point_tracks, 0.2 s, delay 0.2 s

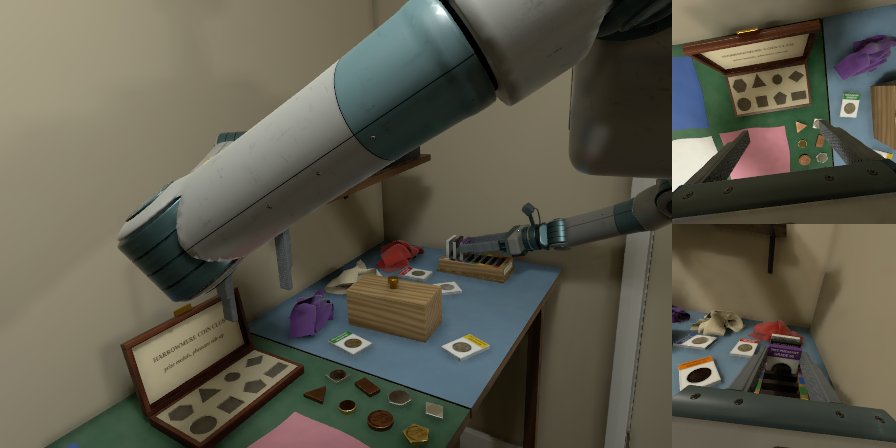R 389 61 1426, -76 13 64, 59 -28 76, 59. L -136 131 872, 8 95 29, 60 -28 75, 128. Base. Camera 589, -8 -95 -30
0: (508.3, 239.3, 1.349)
1: (462.6, 248.3, 1.396)
2: (472.9, 239.7, 1.456)
10: (250.3, 232.7, 0.837)
11: (286.6, 280.9, 0.928)
12: (227.4, 313.6, 0.816)
base: (0.000, 0.000, 0.000)

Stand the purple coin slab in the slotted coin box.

0: (508.0, 239.1, 1.349)
1: (461.2, 249.1, 1.389)
2: (473.7, 238.7, 1.462)
10: (250.2, 232.7, 0.836)
11: (286.6, 280.9, 0.927)
12: (227.4, 313.6, 0.816)
